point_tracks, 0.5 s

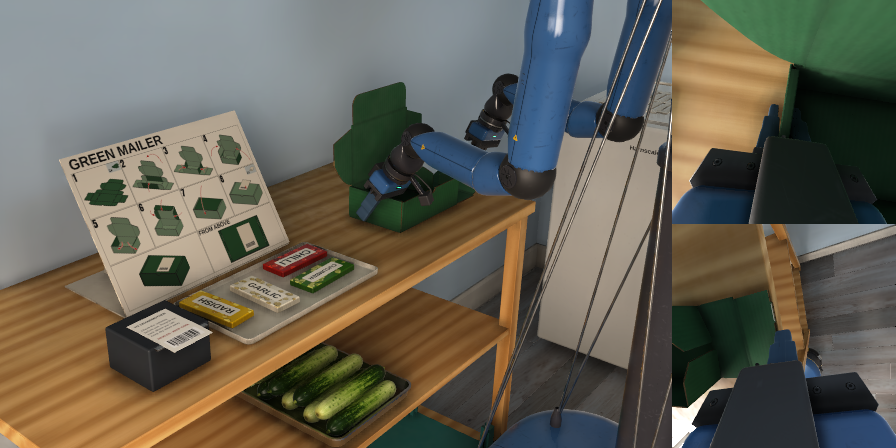R 335 -141 2110, -37 83 42, 64 -11 76, 0. L 70 -27 1864, -47 66 59, 65 -20 73, 17. Base. Camera 731, 0 -92 -39
0: (488.1, 125.7, 2.059)
1: (465.0, 167.4, 2.103)
2: (469.1, 167.0, 2.118)
10: (393.3, 174.2, 1.793)
11: (371.2, 209.6, 1.878)
12: (361.0, 212.7, 1.851)
base: (0.000, 0.000, 0.000)

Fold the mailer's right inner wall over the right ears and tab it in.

0: (495.7, 121.3, 2.059)
1: (458.4, 153.9, 2.070)
2: (464.1, 158.7, 2.097)
10: (393.8, 178.0, 1.800)
11: (369.6, 213.7, 1.880)
12: (361.5, 215.9, 1.858)
